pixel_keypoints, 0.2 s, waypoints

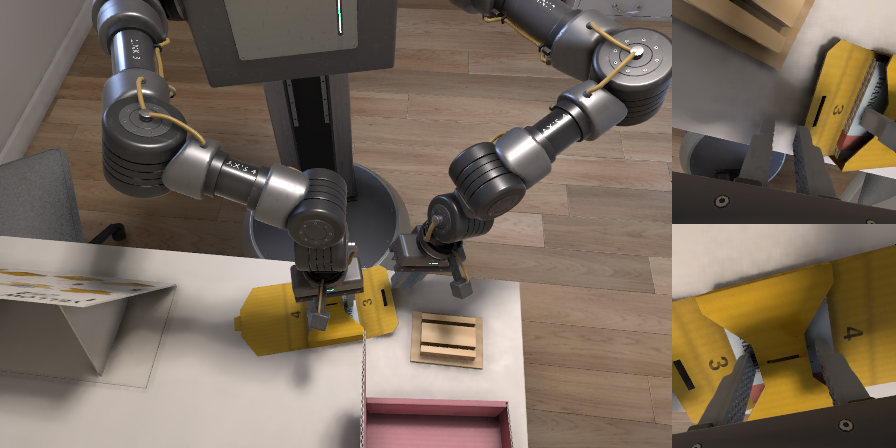R -9 138 943, 5 51 86, -99 15 -3, 55. L 121 99 951, -30 54 79, -94 -4 -33, 19. Base. Camera 905, -5 -51 -86

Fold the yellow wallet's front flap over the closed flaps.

R489571500515610500473620500 L589519514556571518576570514 B500500500
